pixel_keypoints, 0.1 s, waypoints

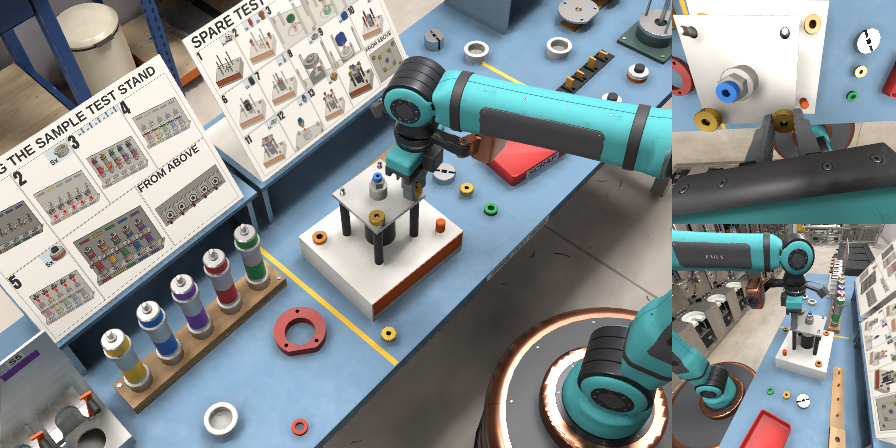R 137 -65 1297, 7 60 80, 57 -68 46, 24. Camera 1216, -7 -59 -80

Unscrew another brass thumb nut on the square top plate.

R578373500568460498586427502
